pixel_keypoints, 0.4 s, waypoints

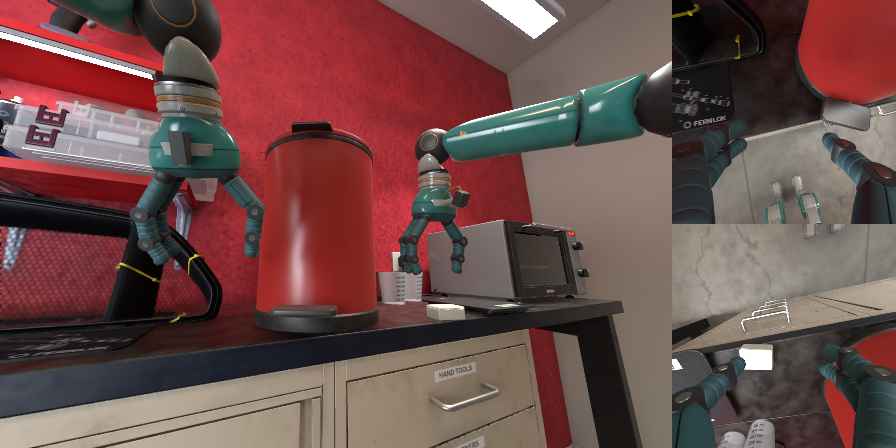R 189 80 448, -3 99 -10, -96 -6 -28, 81, tips 0 -51 146, 12 47 147, -12 47 147. L -159 29 292, -3 96 28, 99 -1 15, 83, tips 0 51 146, 12 -49 147, -12 -49 147. Camera 1013, 0 -98 21

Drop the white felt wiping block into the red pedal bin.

R607495566626580570587581588t500502500i500501500m500501500 L443427513492554561413557602t500502499i500497500m500497500
